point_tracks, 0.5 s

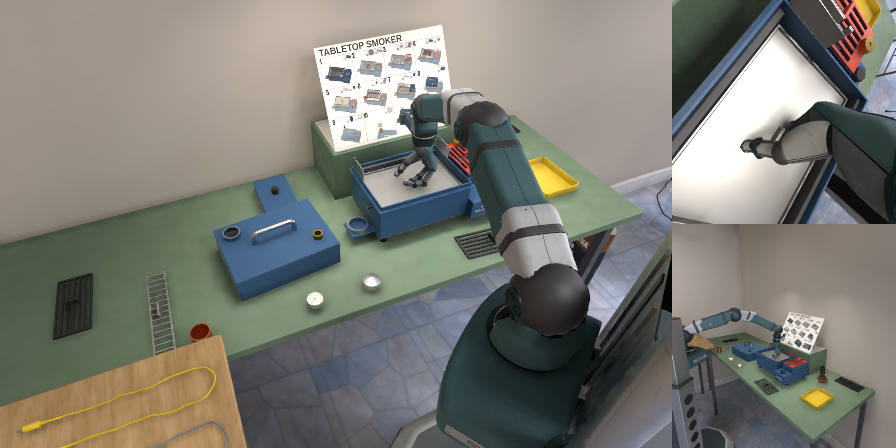R 214 -119 1320, -55 75 36, 81 36 46, 5, tips 58 23 120, 21 44 120, 5 41 112. Base. Camera 960, -3 -72 -69
0: (432.3, 150.0, 1.276)
1: (404.0, 181.2, 1.314)
2: (410.2, 184.7, 1.325)
3: (0.058, 0.023, 0.120)
4: (0.021, 0.044, 0.120)
5: (0.005, 0.041, 0.112)
base: (0.000, 0.000, 0.000)

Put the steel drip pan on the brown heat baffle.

0: (431.9, 149.7, 1.277)
1: (404.1, 181.3, 1.316)
2: (409.1, 184.0, 1.325)
3: (0.061, 0.042, 0.116)
4: (0.022, 0.054, 0.123)
